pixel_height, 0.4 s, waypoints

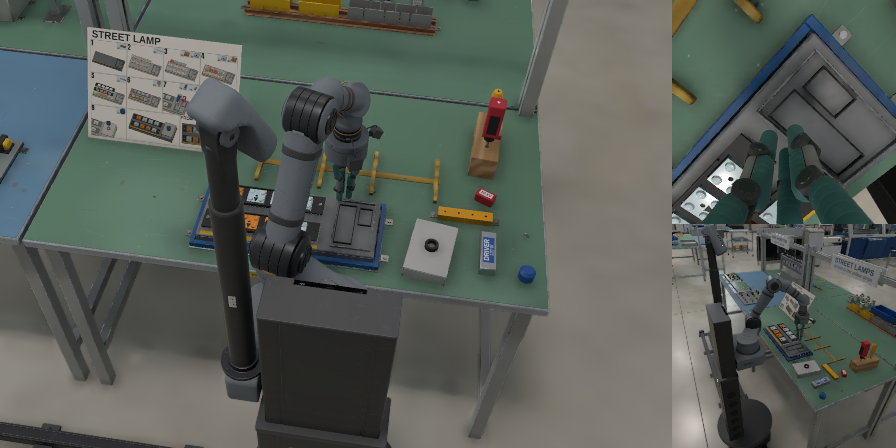R 65 1345 1255, 0 100 0, 98 0 -21, 13. Base. Camera 1453, 3 76 65, 100 -3 0

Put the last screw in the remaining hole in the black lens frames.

R342192108500500500500 B501434499
